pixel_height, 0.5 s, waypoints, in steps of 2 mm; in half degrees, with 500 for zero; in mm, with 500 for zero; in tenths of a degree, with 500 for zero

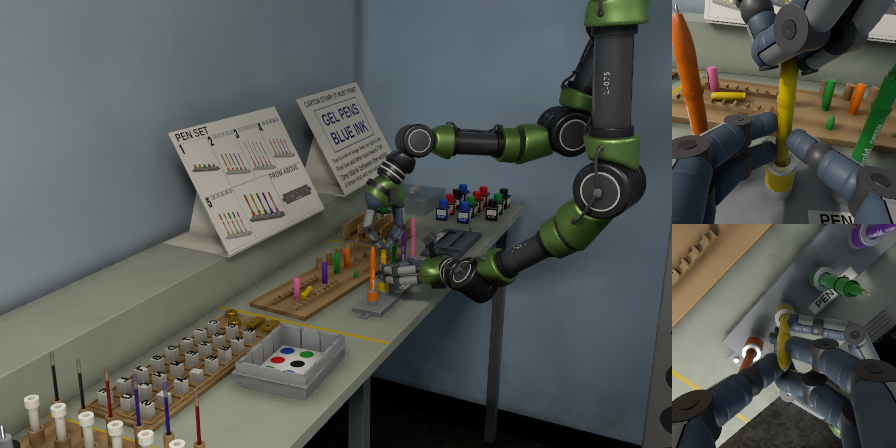R 105 558 1629, 1 100 -1, 92 0 38, 0, tips 0 -8 144, 12 9 147, -12 0 143. L 113 622 1631, -88 17 44, 45 0 89, 5, tips 0 10 145, 12 -12 146, -12 -11 146. Base. Camera 1545, 0 30 95, 100 0 0

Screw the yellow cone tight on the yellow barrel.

R384242494501503501501t500502500i500495498m500498500 L386269462499500500497t500500500i500501499m500501500 B500500500
